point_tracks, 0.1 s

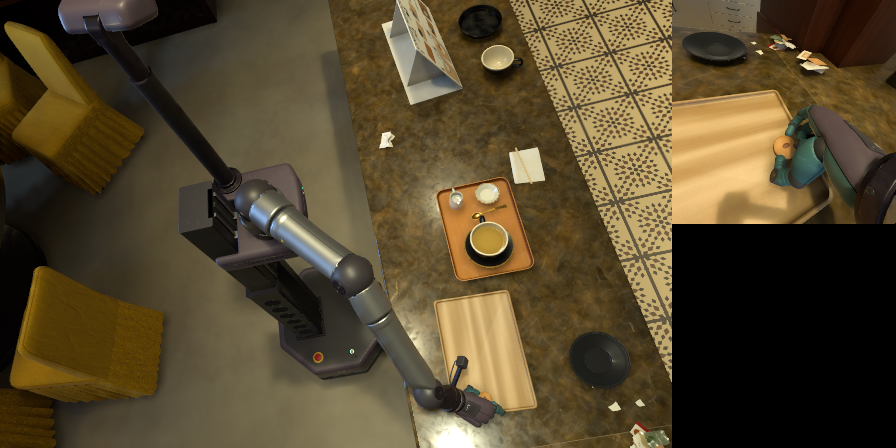R 407 473 1402, 41 10 91, 78 47 -40, 20, tips 17 22 107, 17 70 108, 6 44 68, -10 40 60, -21 39 54. Base. Camera 1532, -21 -41 -89
0: (477.9, 407.0, 1.294)
1: (478.2, 392.6, 1.411)
2: (491.6, 401.6, 1.394)
3: (0.017, 0.022, 0.107)
4: (0.017, 0.070, 0.108)
5: (0.006, 0.044, 0.068)
6: (-0.010, 0.040, 0.060)
7: (-0.021, 0.039, 0.054)
base: (0.000, 0.000, 0.000)

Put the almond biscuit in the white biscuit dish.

0: (478.4, 406.3, 1.283)
1: (481.1, 393.4, 1.397)
2: (489.6, 399.2, 1.387)
3: (0.017, 0.026, 0.106)
4: (0.018, 0.065, 0.106)
5: (0.006, 0.044, 0.065)
6: (-0.010, 0.040, 0.059)
7: (-0.021, 0.040, 0.052)
